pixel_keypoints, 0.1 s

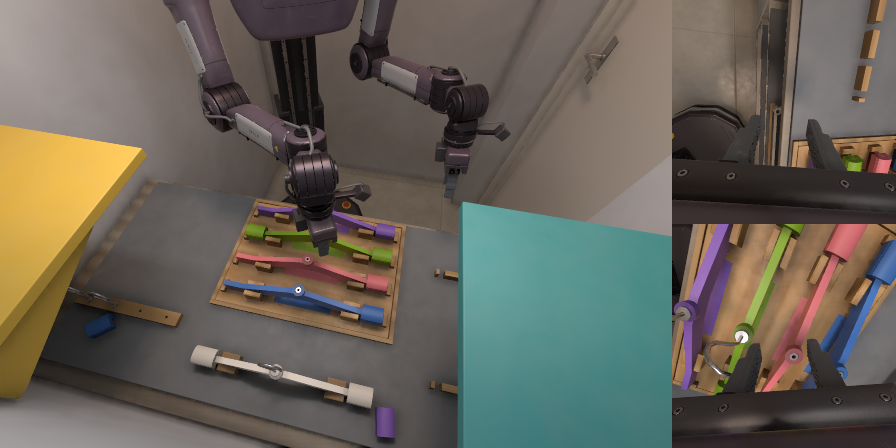R -35 35 661, 0 54 84, 30 80 -52, 48. L 284 -95 764, 7 74 67, -23 66 -71, 48. Base. Camera 1595, -1 -54 -84

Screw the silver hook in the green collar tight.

R467466513469497511476534511 L619377500611455500610431500 B500500500
